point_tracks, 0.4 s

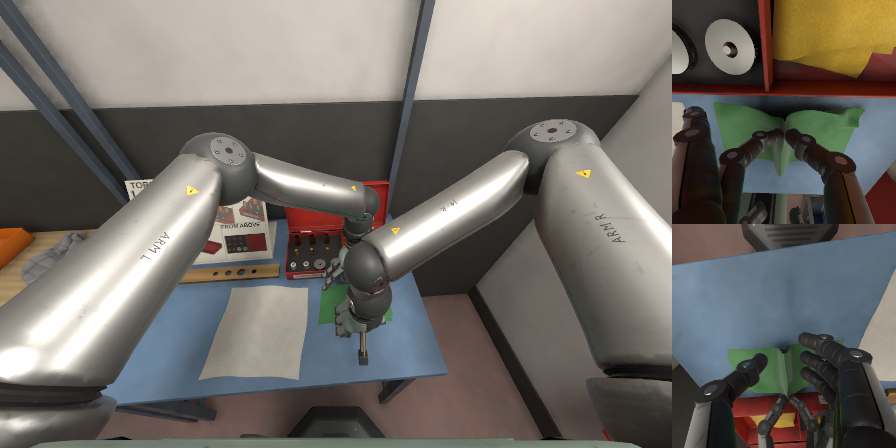R 56 256 575, 0 58 82, -100 2 -2, 36, tips 0 -28 145, 23 25 147, 0 26 147, -23 26 147. L 54 178 694, 0 81 58, 100 0 1, 0, tips 0 10 144, 23 -91 139, 0 -8 145, -23 -88 140. Base. Head 0 45. Camera 668, 0 -70 -71
0: (361.5, 310.8, 0.476)
1: (367.7, 322.4, 0.575)
2: (345.9, 323.1, 0.574)
3: (0.000, -0.028, 0.145)
4: (0.023, 0.025, 0.147)
5: (0.000, 0.026, 0.147)
6: (-0.023, 0.026, 0.147)
10: (354.5, 251.8, 0.625)
11: (355.6, 280.4, 0.694)
12: (349.1, 280.5, 0.694)
13: (0.000, 0.010, 0.144)
14: (0.023, -0.091, 0.139)
15: (0.000, -0.008, 0.145)
16: (-0.023, -0.088, 0.140)
base: (0.000, 0.000, 0.000)
head: (0.000, 0.785)

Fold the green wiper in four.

0: (360.4, 301.7, 0.501)
1: (365.8, 314.2, 0.600)
2: (346.4, 314.8, 0.599)
3: (0.000, -0.025, 0.145)
4: (0.023, 0.024, 0.147)
5: (0.000, 0.024, 0.147)
6: (-0.023, 0.024, 0.147)
10: (354.4, 251.8, 0.625)
11: (355.6, 280.4, 0.694)
12: (349.1, 280.5, 0.694)
13: (0.000, 0.008, 0.143)
14: (0.023, -0.094, 0.137)
15: (0.000, -0.005, 0.144)
16: (-0.023, -0.087, 0.140)
